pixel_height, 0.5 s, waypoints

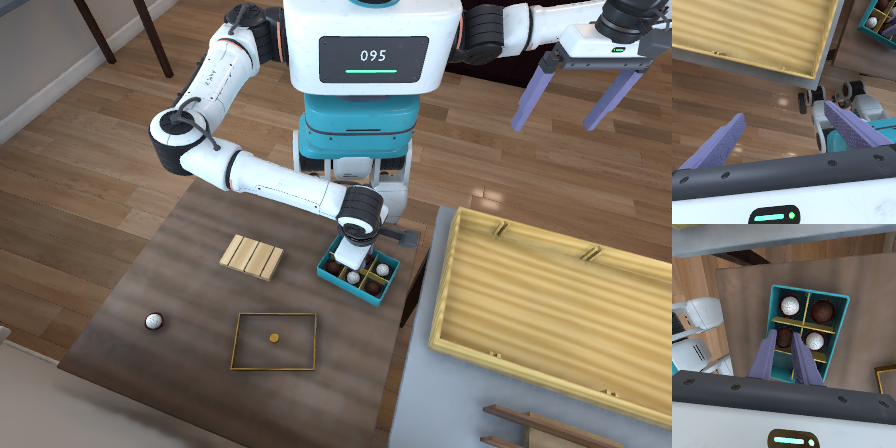R 77 691 368, 11 97 20, -48 23 -85, 25. L 413 426 512, 0 100 0, -100 0 -4, 128. Base. Camera 735, 2 84 55, 100 -2 0

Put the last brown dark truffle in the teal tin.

R363256038477500513498 L554121309
